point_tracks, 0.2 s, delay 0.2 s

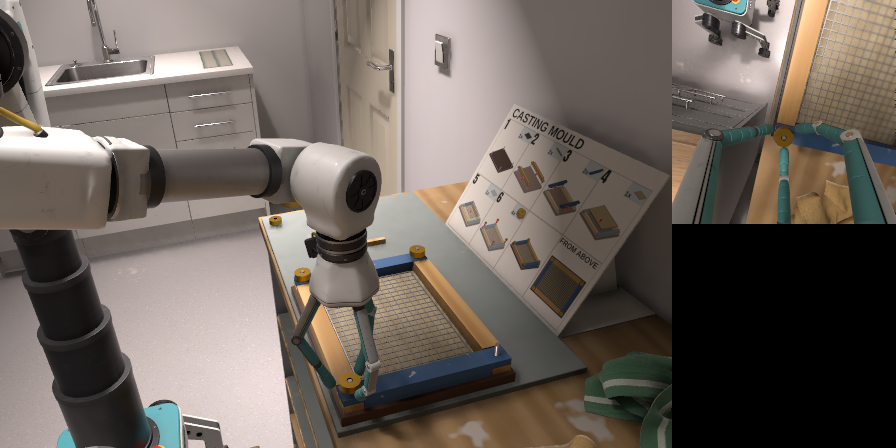R 19 211 750, 6 88 47, 100 -4 -4, 37, tips 0 -25 199, 22 13 199, -21 13 200. Base. Camera 1459, -6 -88 -47
0: (344.6, 306.9, 0.694)
1: (327.8, 379.7, 0.751)
2: (369.9, 378.4, 0.749)
3: (0.000, -0.025, 0.199)
4: (0.022, 0.013, 0.199)
5: (-0.021, 0.013, 0.200)
base: (0.000, 0.000, 0.000)

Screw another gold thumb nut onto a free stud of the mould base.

0: (345.1, 307.2, 0.694)
1: (339.7, 393.4, 0.728)
2: (357.9, 366.0, 0.772)
4: (0.021, 0.012, 0.200)
5: (-0.021, 0.012, 0.200)
